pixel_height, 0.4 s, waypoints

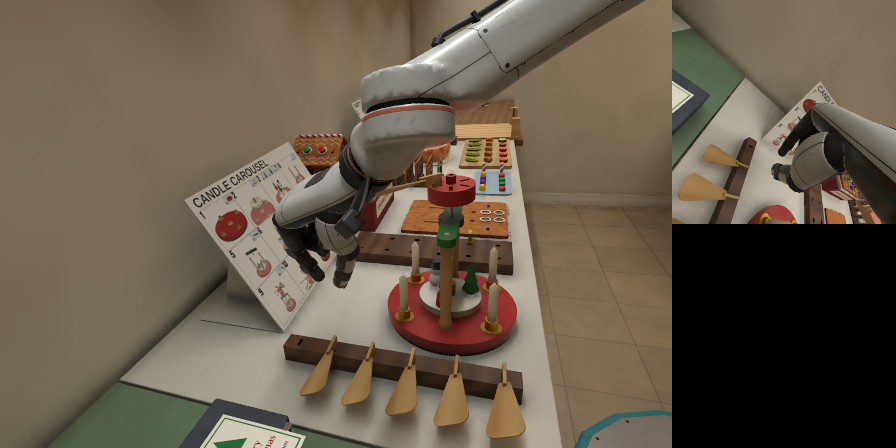R -43 308 512, 8 96 27, -86 -7 50, 5, tips 21 47 176, 22 85 178, 9 62 105, -14 57 94, -30 55 85. Base. Camera 485, -4 41 91, 100 10 0

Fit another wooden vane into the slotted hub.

R331340052498485501501t500499500i500500499m500500500r500500500l500500500
